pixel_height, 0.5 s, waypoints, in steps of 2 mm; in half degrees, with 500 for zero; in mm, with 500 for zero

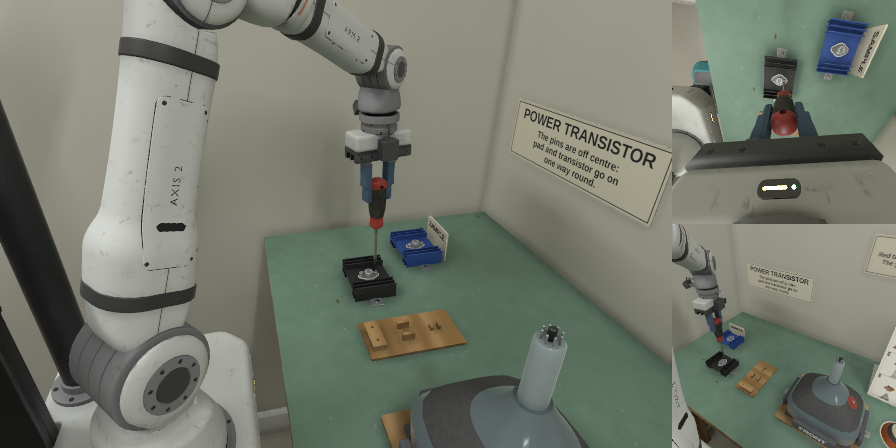R 73 323 727, 0 100 -1, 91 0 41, 31. Camera 1285, -1 47 88, 100 1 0

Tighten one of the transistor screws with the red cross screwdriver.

R376195479500406501491
